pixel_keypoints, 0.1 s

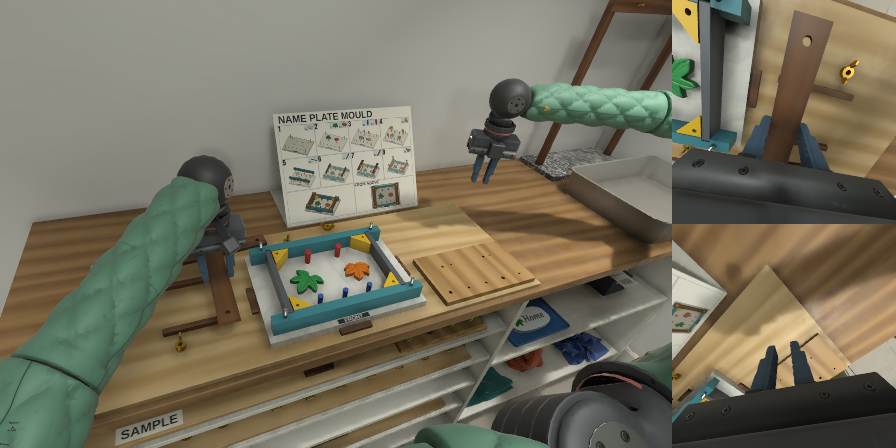R 378 -121 989, -9 79 60, 99 15 -5, 19. L -234 96 747, -9 79 61, -91 17 -37, 37. Camera 647, 9 -79 -60

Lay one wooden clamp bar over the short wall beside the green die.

R658366500 L404489506396565508419558503
